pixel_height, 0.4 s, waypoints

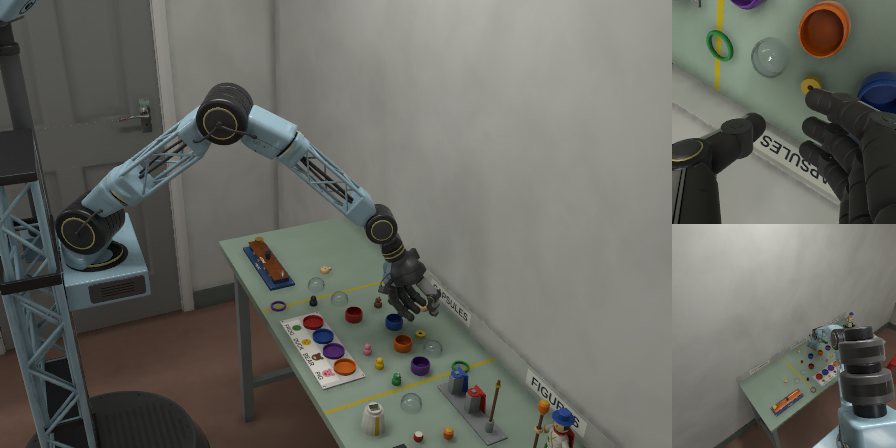R 256 1037 1461, 47 88 -4, -65 37 66, 36, tips 0 -31 176, 30 29 178, 0 29 178, -30 29 178. Base. Camera 1138, 1 47 88, 100 -2 0

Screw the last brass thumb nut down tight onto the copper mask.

R423308098525561525501t500500500i500500500m500500500r500500500 B500500500
